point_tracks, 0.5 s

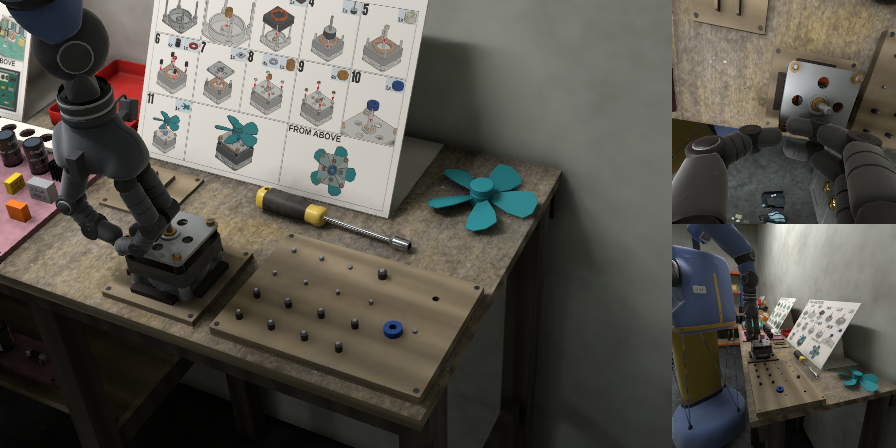R -254 21 1141, 7 79 61, 93 17 -33, 2, tips 0 -13 160, 15 12 161, -15 10 160. Camera 766, -7 -78 -62
0: (100.7, 157.7, 1.067)
1: (115.1, 239.2, 1.144)
2: (130.8, 242.5, 1.137)
3: (0.000, -0.013, 0.160)
4: (0.015, 0.012, 0.161)
5: (-0.015, 0.010, 0.160)

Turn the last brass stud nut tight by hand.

0: (98.9, 156.8, 1.070)
1: (117.6, 235.6, 1.150)
2: (124.1, 243.9, 1.137)
3: (0.000, -0.009, 0.156)
4: (0.015, 0.009, 0.159)
5: (-0.015, 0.008, 0.158)
